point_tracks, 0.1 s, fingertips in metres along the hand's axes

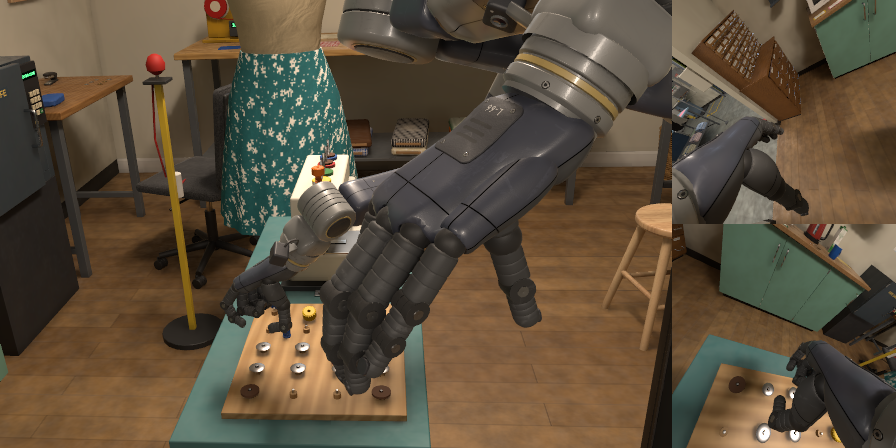R -125 171 1067, 0 96 28, -93 -11 36, 25, tips 17 19 106, 16 75 108, 7 44 74, -10 40 66, -21 39 59. L 60 61 391, 4 92 39, 95 -16 27, 96, tips 15 12 123, 21 -106 124, 4 -106 125, -13 -107 122, -28 -104 102. Base. Camera 661, -4 -92 -39
0: (254.3, 259.5, 1.033)
1: (269.5, 332.8, 1.059)
2: (244.4, 328.1, 1.075)
3 thumb: (0.017, 0.019, 0.106)
4 index: (0.016, 0.075, 0.108)
5 middle: (0.007, 0.044, 0.074)
6 ring: (-0.010, 0.040, 0.066)
7 little: (-0.021, 0.039, 0.059)
10: (441.7, 126.6, 0.344)
11: (523.4, 307.9, 0.406)
12: (343.0, 347.6, 0.375)
13 thumb: (0.015, 0.012, 0.123)
14 index: (0.021, -0.106, 0.124)
15 middle: (0.004, -0.106, 0.125)
16 ring: (-0.013, -0.107, 0.122)
17 little: (-0.028, -0.104, 0.102)
base: (0.000, 0.000, 0.000)

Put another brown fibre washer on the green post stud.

0: (247.7, 289.5, 1.007)
1: (263.2, 363.9, 1.033)
2: (237.2, 359.2, 1.047)
3 thumb: (0.016, 0.019, 0.107)
6 ring: (-0.010, 0.040, 0.065)
10: (441.6, 127.1, 0.343)
11: (523.4, 308.4, 0.406)
12: (342.9, 348.2, 0.375)
